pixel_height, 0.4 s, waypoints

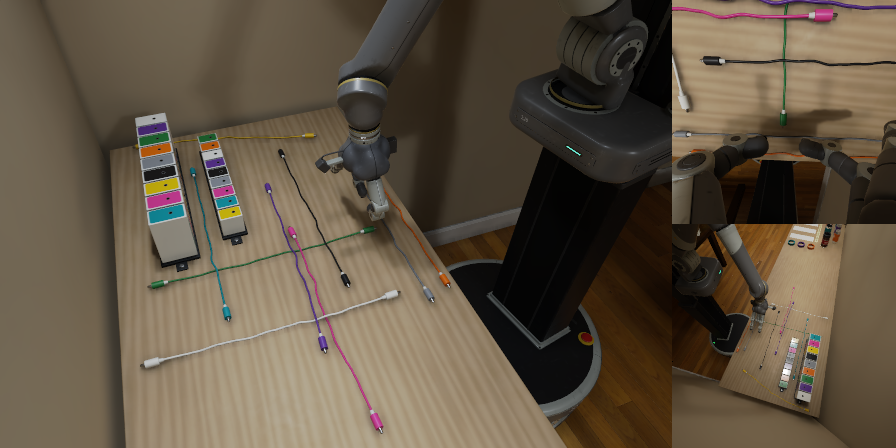R 65 723 801, 7 100 2, -32 0 95, 36, tips 0 -31 158, 30 124 157, 0 28 160, -30 125 157. Base. Camera 813, 0 70 71, 100 0 0

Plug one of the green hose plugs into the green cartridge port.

R365225020500491501501t500500500i500500499m500500500r500499500 B500500500
